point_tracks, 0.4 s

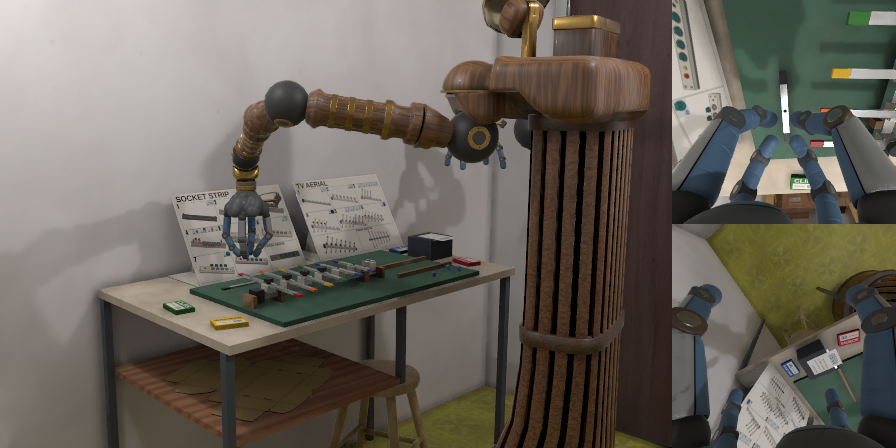R 516 -226 2759, 0 99 17, -54 14 -83, 195, tips 0 -110 179, 109 0 179, 0 109 179, -109 0 179. L -260 80 2184, 0 98 17, 99 2 -11, 30, tips 0 25 179, 25 0 179, 0 -25 179, -24 0 179. Base. Camera 573, 0 -98 -17
0: (474.8, 129.7, 2.739)
1: (484.7, 160.0, 2.848)
2: (462.2, 164.4, 2.670)
3: (0.000, -0.110, 0.179)
4: (0.109, 0.000, 0.179)
5: (0.000, 0.109, 0.179)
6: (-0.109, 0.000, 0.179)
10: (245.7, 210.0, 2.163)
11: (254.9, 250.5, 2.181)
12: (238.2, 250.1, 2.187)
13: (0.000, 0.025, 0.179)
14: (0.025, 0.000, 0.179)
15: (0.000, -0.025, 0.179)
16: (-0.024, 0.000, 0.179)
base: (0.000, 0.000, 0.000)

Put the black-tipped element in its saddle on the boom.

0: (474.7, 129.7, 2.739)
1: (484.6, 160.0, 2.848)
2: (462.1, 164.5, 2.670)
10: (246.0, 228.5, 2.173)
11: (255.4, 268.5, 2.192)
12: (238.5, 268.3, 2.195)
